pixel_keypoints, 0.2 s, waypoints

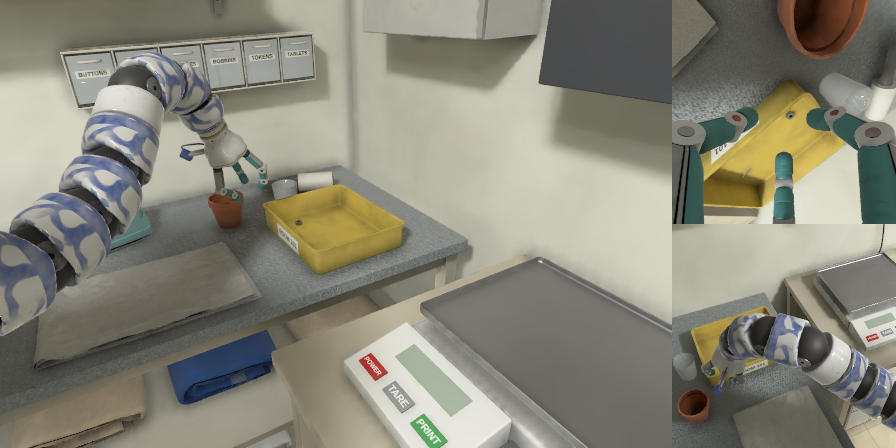R -200 -86 999, 29 64 72, 54 -73 43, 48, tips 0 -34 147, 27 16 147, -27 16 147. Camera 1321, -4 -89 -45

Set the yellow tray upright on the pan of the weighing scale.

R413390471429468466447447452t500510498i490494497m510494497
